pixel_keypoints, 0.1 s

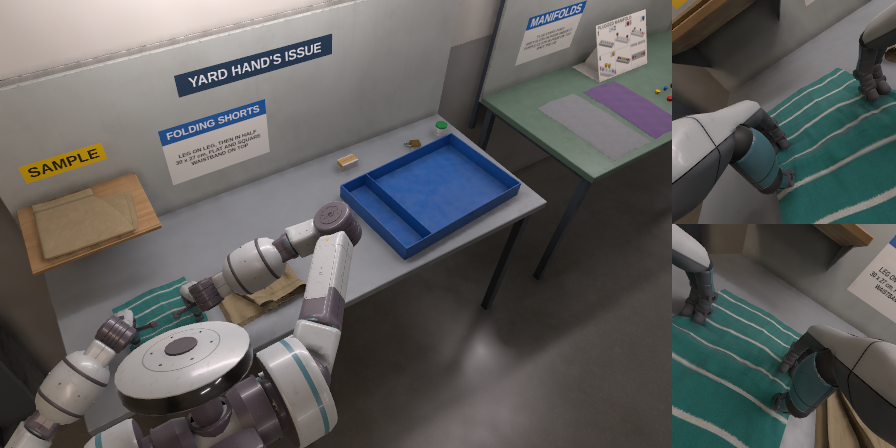R -481 299 1740, -7 70 71, -53 -63 57, 38, tips 21 28 153, 30 86 154, 6 88 154. L -654 372 1667, 2 66 75, 52 64 -57, 37, tips 21 -29 153, 30 -86 155, 6 -86 154. Base. Camera 2328, 2 -68 -73

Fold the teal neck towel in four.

R354598502361635505358624498t502520496i500490498m500495499 L288641502302674506300664497t502476494i500514496m500507498 B500500500
